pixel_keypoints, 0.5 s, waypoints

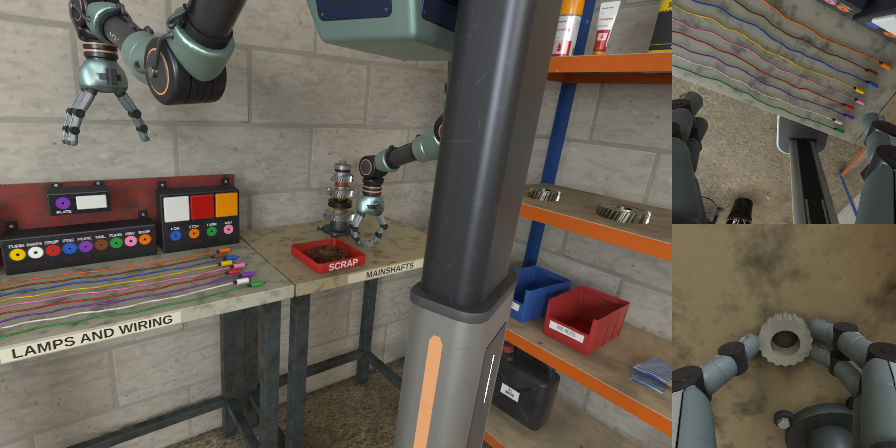R 101 49 1308, -6 95 30, -95 4 -32, 40, tips 0 -29 145, 12 28 146, -12 28 147. L -470 -182 848, -6 95 30, 60 -20 77, 126, tips 0 75 145, 12 -74 147, -12 -74 147. Base. Camera 449, 6 -95 -30

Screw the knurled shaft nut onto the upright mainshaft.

R534463498537518496525518500t500525490i500480493m500479493 L268276501308366501236370501 B500500500
